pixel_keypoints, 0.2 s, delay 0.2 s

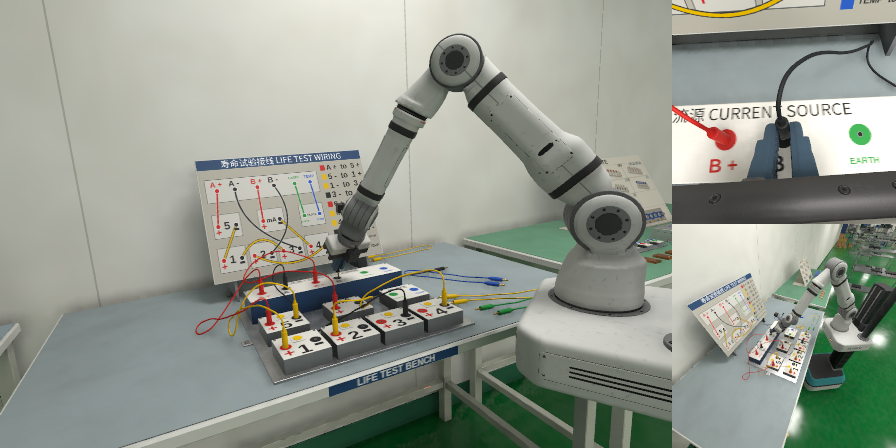R 7 114 1091, -23 64 74, 90 -16 41, 10. Base. Camera 421, -7 -98 -19

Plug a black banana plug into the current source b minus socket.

R510522499496562500502561496 B500500500
